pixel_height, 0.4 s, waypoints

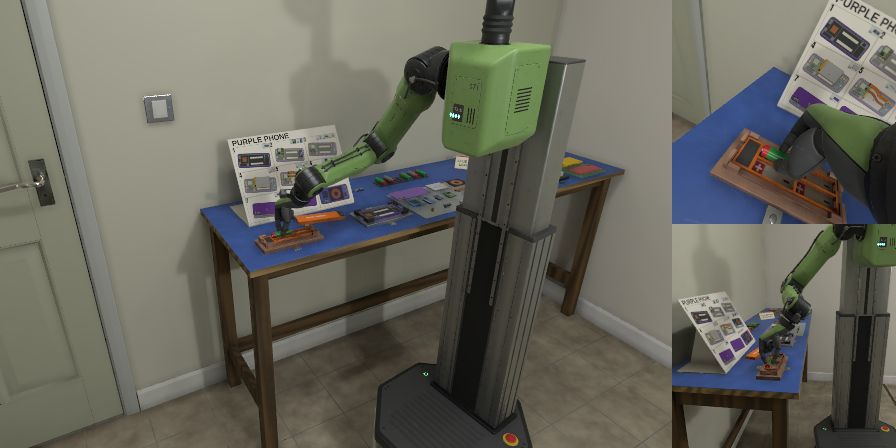R -166 681 1357, -16 98 -9, -51 0 86, 4, tips 15 34 124, 15 60 126, 7 45 63, -11 43 56. Base. Camera 722, 0 44 90, 100 -1 0

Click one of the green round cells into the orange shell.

R280229041500500500506t500496500i499505500m500500500r500500500
